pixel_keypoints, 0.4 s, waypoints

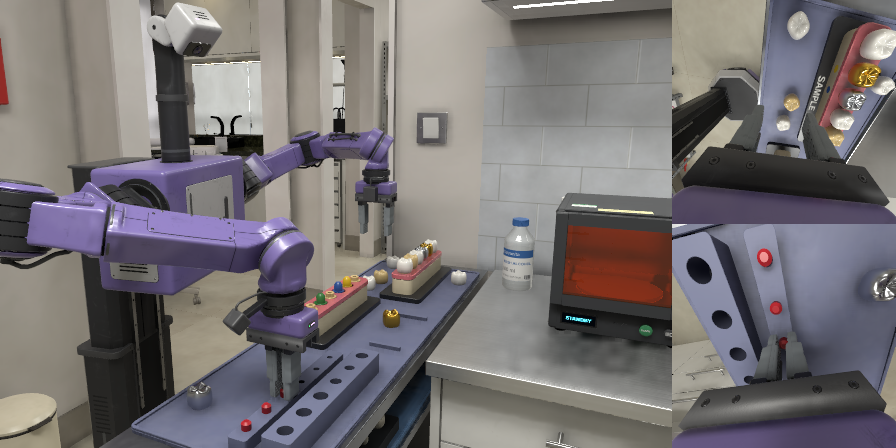R -76 241 818, 1 98 21, -89 -9 44, 13. L 101 14 1402, 1 98 21, 89 8 -44, 55. Base. Camera 445, -1 -98 -21

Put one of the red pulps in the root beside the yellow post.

R452581521459697524448693516 L539437500
